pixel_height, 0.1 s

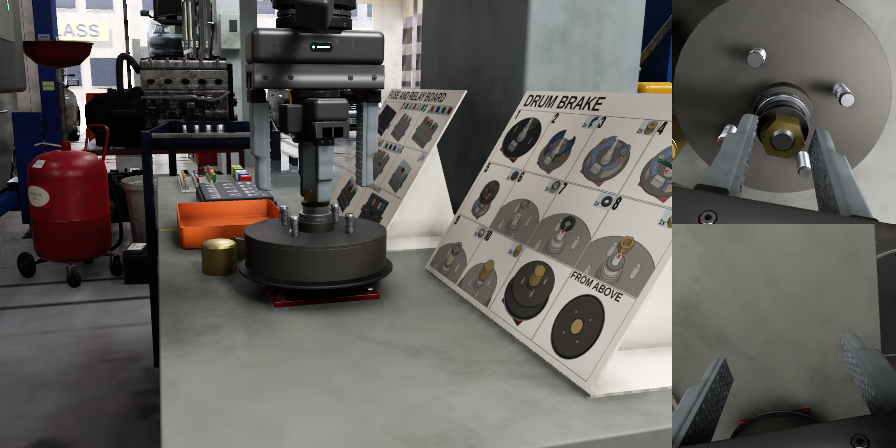R -19 77 574, 0 100 0, -96 0 -26, 80. L -27 138 868, 0 100 0, 43 0 -91, 39. Camera 274, 0 21 98, 100 0 0

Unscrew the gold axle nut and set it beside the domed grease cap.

R314173197 L315189136500566500500
